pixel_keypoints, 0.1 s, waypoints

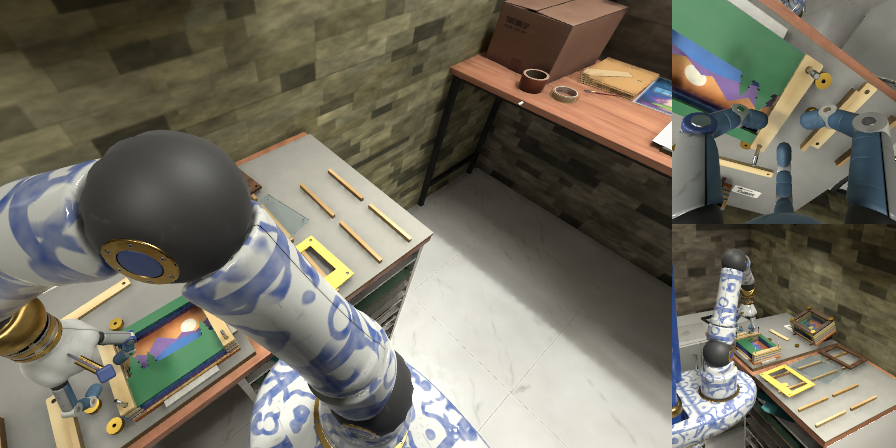R -382 243 540, 1 63 78, -78 49 -39, 39, tips 0 -28 133, 24 14 132, -24 14 132. Base. Camera 663, 0 -64 -77

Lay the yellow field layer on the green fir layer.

R201665435277689448232729441t500500499i500500500m500500500 B500500500
